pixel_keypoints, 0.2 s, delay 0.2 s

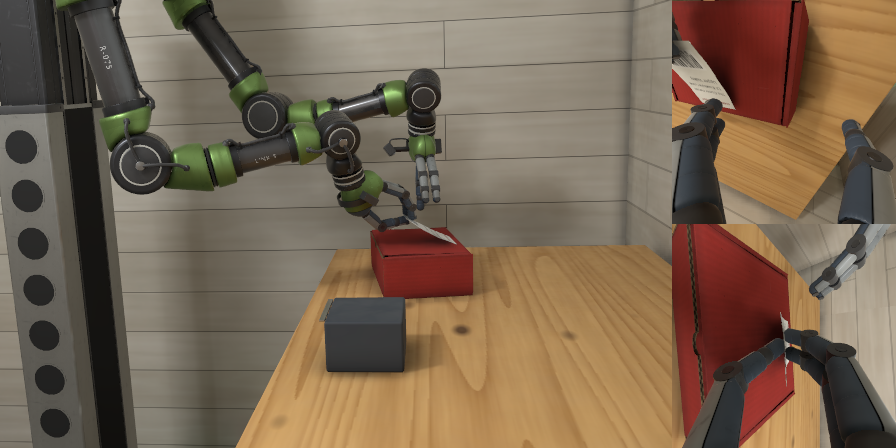R 136 -16 1456, 76 38 52, 51 -85 -12, 0, tips 0 -7 145, 12 8 146, -12 7 147. L 194 -52 1601, 5 99 -9, -3 9 100, 126, tips 0 75 145, 12 -74 147, -12 -74 146. Base. Camera 1187, -4 -98 -19

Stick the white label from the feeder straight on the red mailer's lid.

R516470503t500503499i500496498m500496498 L586403480t500500500i500500500m500500500 B500500500
